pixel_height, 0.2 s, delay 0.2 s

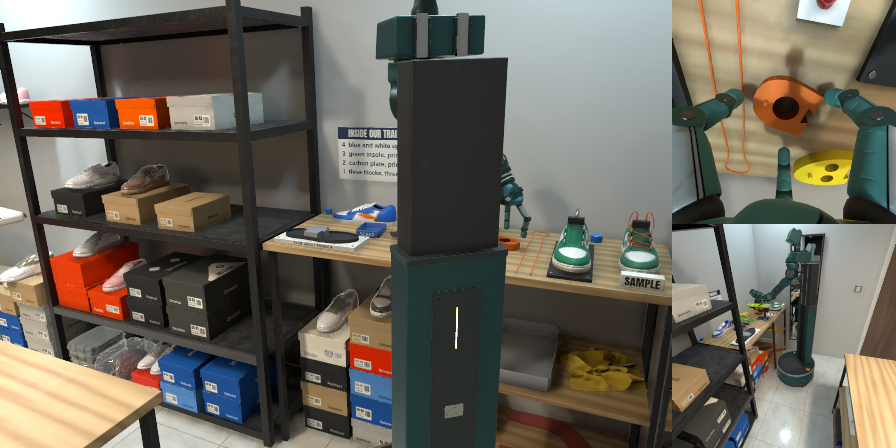R 549 500 1632, 0 100 0, -66 0 75, 104, tips 0 -60 153, 52 30 153, -52 30 153. Base. Camera 559, -1 27 96, 100 3 0

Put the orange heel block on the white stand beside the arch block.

R505231054500496500499t500500500i500500500m500500500 B500500500
